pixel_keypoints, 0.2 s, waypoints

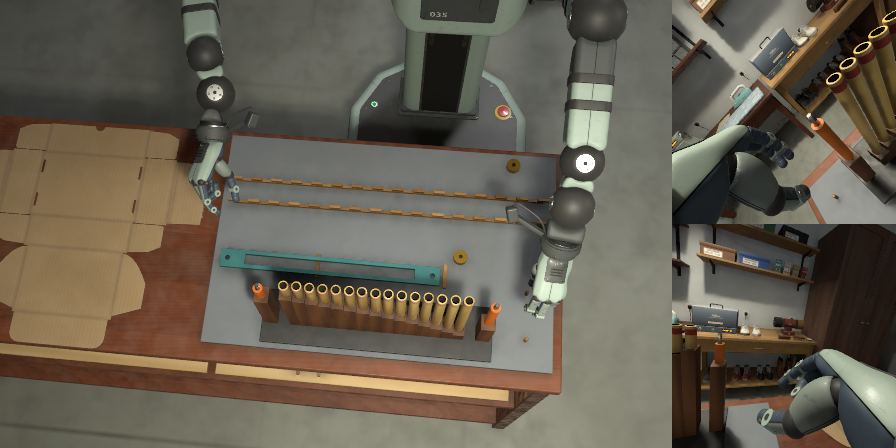R -205 -38 1553, 41 81 42, -68 58 -46, 19, tips 13 17 105, 13 62 105, 5 36 62, -8 34 55. L 341 123 1455, -5 35 93, 11 -93 36, 31, tips 13 -17 104, 20 -62 105, 6 -61 105, -8 -33 56. Base. Camera 1664, -5 -33 -94

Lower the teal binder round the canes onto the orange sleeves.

R358386500396461499383476501t500500500m500500500r500500500 L716570500696578501695625500t500500500i500500500m500500500r500500499
